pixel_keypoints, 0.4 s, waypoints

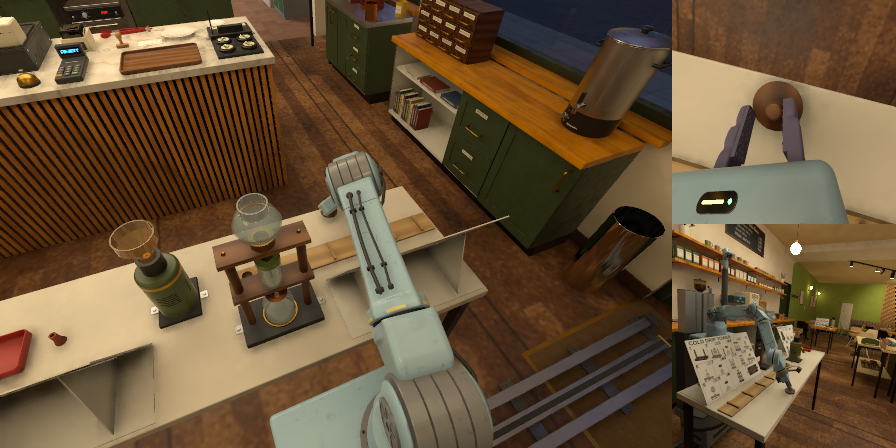R -16 -63 1135, -38 32 87, 68 -54 50, 33. Base. Camera 820, 0 -67 -74

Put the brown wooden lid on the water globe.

R508451500492474508497470493 B500500500
